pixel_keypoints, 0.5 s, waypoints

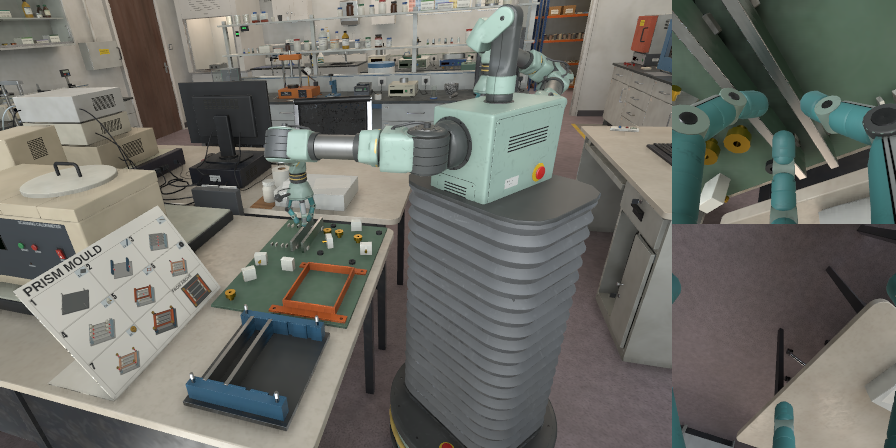R 509 -352 1359, 6 89 44, -97 -5 22, 142, tips 0 -82 147, 71 41 147, -71 41 147. L -118 -13 1421, 6 89 44, -95 -7 29, 28, tips 0 22 146, 19 -11 146, -19 -11 146. Base. Camera 692, -6 -89 -44

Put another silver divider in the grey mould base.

R651290500673344500623345500 L464461512459506512474508510t500500501i500500500m500500500 B500500500
